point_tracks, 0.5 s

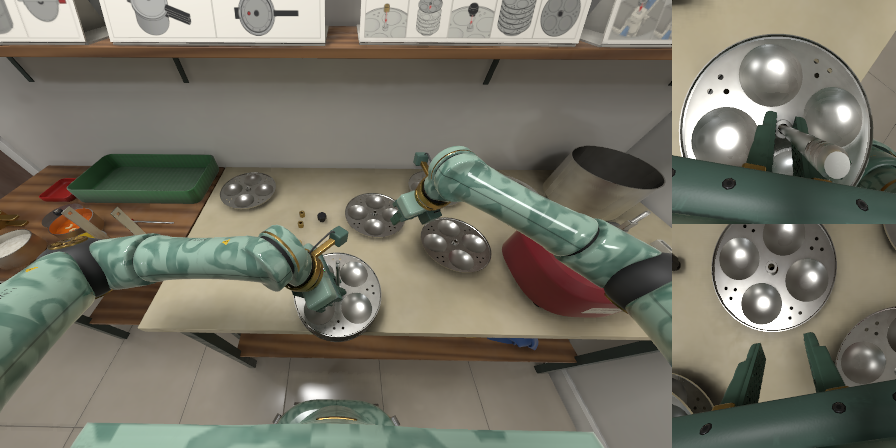R 172 -17 572, -15 32 93, 92 -30 25, 40. L 3 135 481, 43 42 80, 39 71 -59, 16. Base. Camera 542, 0 -64 -77
0: (427.6, 195.9, 0.460)
1: (392.3, 219.8, 0.565)
2: (412.1, 212.9, 0.580)
10: (306.9, 272.2, 0.385)
11: (340.1, 293.6, 0.470)
12: (333.3, 278.9, 0.492)
base: (0.000, 0.000, 0.000)

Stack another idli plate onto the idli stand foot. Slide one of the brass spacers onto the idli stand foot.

10: (307.2, 276.3, 0.396)
11: (341.9, 301.3, 0.474)
12: (331.1, 277.5, 0.509)
